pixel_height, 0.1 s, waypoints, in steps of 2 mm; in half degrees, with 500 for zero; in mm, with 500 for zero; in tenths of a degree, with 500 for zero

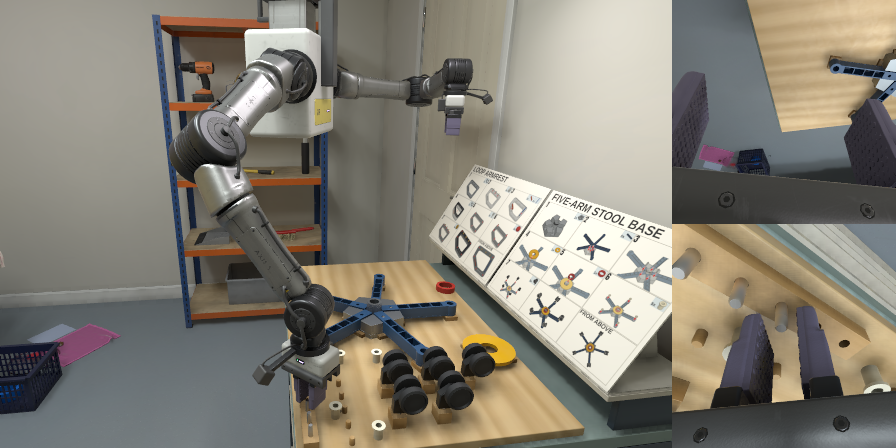R -42 523 640, 0 100 0, -81 0 58, 20. L 362 94 1327, 0 100 0, -20 0 -98, 94. Base. Camera 1406, 0 29 96, 100 -1 0

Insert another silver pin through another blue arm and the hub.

R309394442501501500481 L451129656 B500500500
